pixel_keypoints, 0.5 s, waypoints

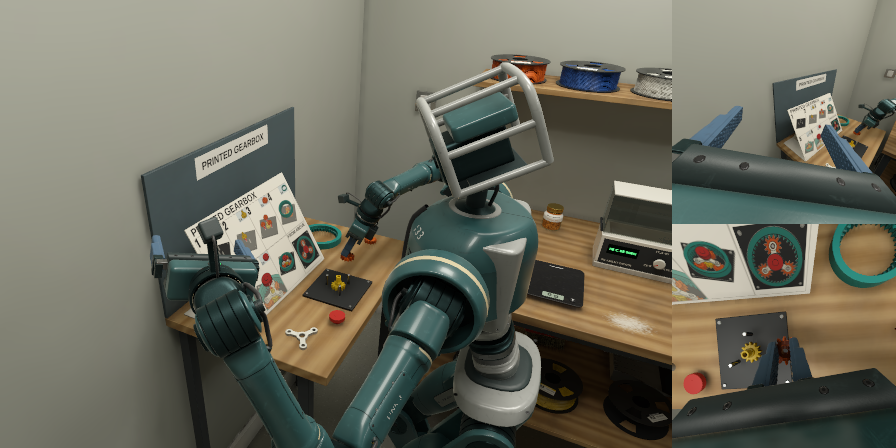R 32 76 1441, -41 74 54, 31 -45 84, 17. L -203 34 738, -39 -38 84, 89 7 45, 110. Base. Camera 1653, 3 -88 -47

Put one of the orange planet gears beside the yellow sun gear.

R522519446503572445503566437 L378590500 B500500500
